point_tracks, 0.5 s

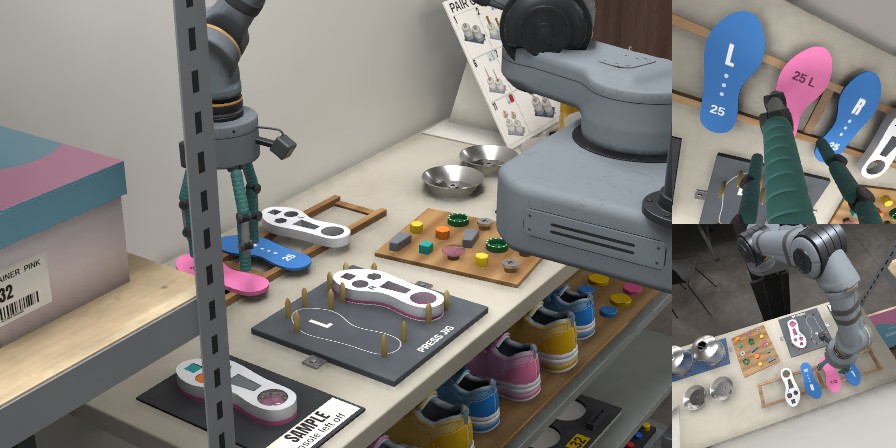R -147 35 1577, 4 91 41, -45 -35 82, 87. Camera 740, -2 -91 -41
0: (223.7, 168.6, 1.528)
1: (245.0, 262.3, 1.533)
2: (216.4, 234.6, 1.621)

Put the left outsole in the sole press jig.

0: (210.1, 179.7, 1.539)
1: (231.8, 272.6, 1.545)
2: (201.5, 244.8, 1.631)
